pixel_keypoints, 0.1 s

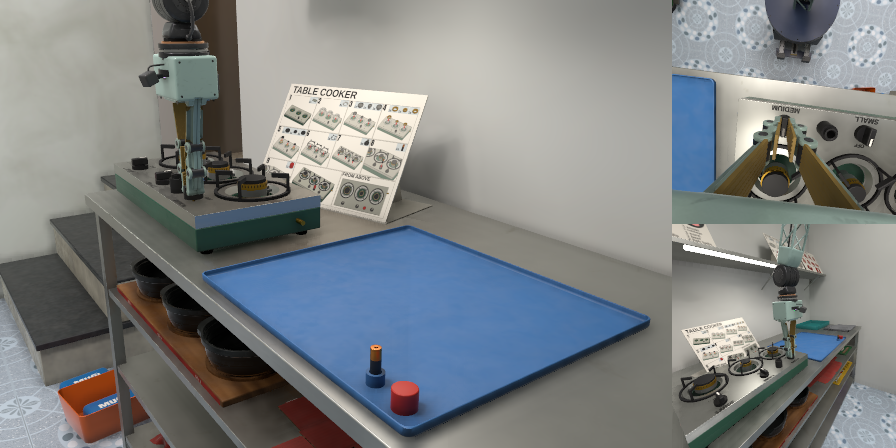R -280 -82 1252, 0 95 31, -55 -26 79, 12. Base. Camera 427, 0 -95 -30

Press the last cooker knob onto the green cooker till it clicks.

R352351502359444506355441499 B500500500
